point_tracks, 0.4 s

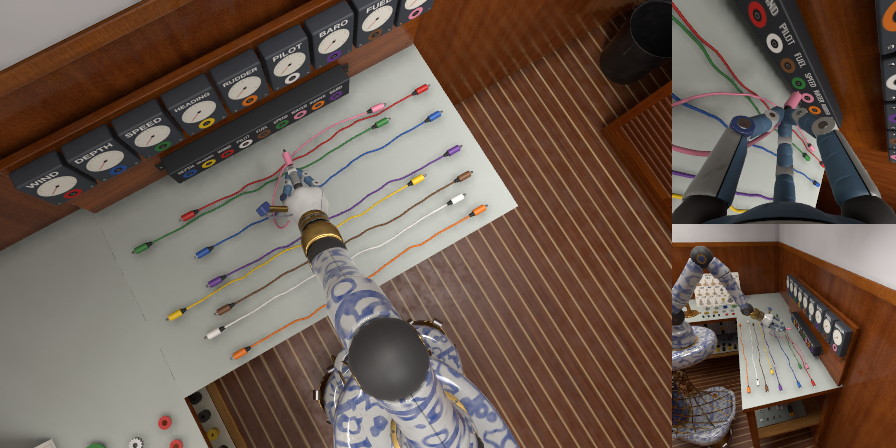R -91 -104 1084, -31 -66 69, 68 -66 -32, 0, tips 0 -7 148, 3 4 146, -8 6 149. Base. Camera 2018, 0 -18 -98
0: (307.4, 209.9, 1.002)
1: (288.8, 176.9, 1.088)
2: (295.0, 170.5, 1.081)
3: (0.000, -0.007, 0.148)
4: (0.003, 0.004, 0.146)
5: (-0.008, 0.006, 0.149)
base: (0.000, 0.000, 0.000)

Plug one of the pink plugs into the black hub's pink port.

0: (339.4, 186.5, 1.063)
1: (314.1, 155.8, 1.141)
2: (319.8, 149.2, 1.134)
3: (0.000, 0.006, 0.141)
4: (-0.008, -0.004, 0.139)
5: (0.007, -0.004, 0.139)
